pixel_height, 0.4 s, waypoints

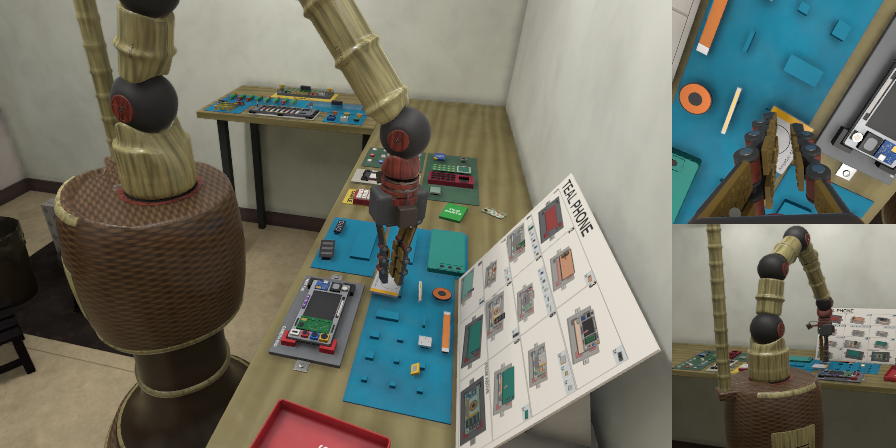R 113 520 699, -1 100 0, -96 -1 -28, 13. Camera 577, 1 51 86, 100 -2 0

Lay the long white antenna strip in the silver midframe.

R420277043500550499500
